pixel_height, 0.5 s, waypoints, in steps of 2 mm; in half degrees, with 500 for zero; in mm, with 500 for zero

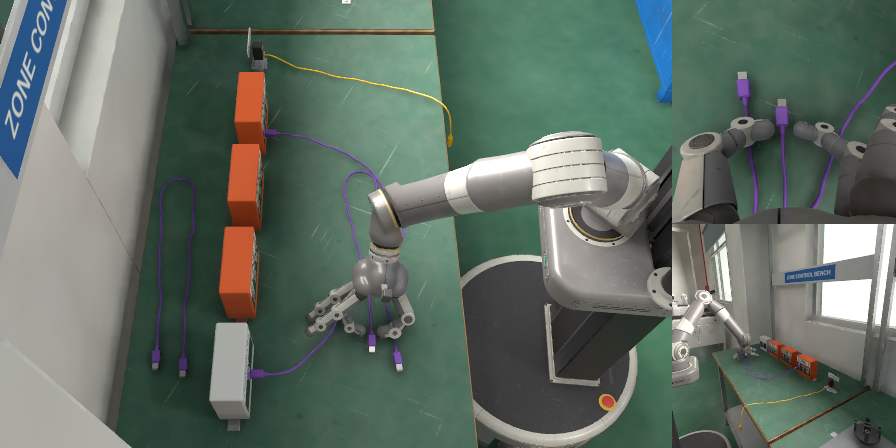R 79 1332 509, -12 77 -62, -99 -10 6, 22, tips 0 -24 158, 30 125 157, 0 22 160, -30 124 157. Camera 2192, 0 87 50, 100 -1 0

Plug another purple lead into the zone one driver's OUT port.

R370334430500500500486t500506500i500500500m500491500r500500501
